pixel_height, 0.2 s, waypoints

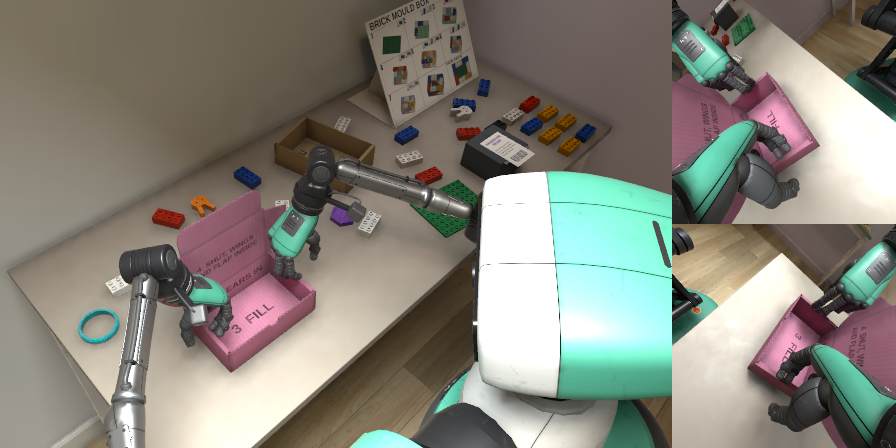R -18 858 700, 18 97 19, -69 26 -68, 35, tips 15 21 125, 24 70 126, 7 73 126, -10 40 66, -22 39 59. L -186 855 534, -18 96 -19, -70 -26 -67, 38, tips 15 -22 124, 24 -77 127, 7 -73 126, -10 -40 66, -22 -39 59. Base. Camera 945, 4 73 69, 100 -5 0

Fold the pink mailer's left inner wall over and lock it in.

R303265079501500498509t500500500i502514501m500504502r500499501l500500500 L203322118501495499502t500501500i500498500m500501500r500500500l501500500 B500500500
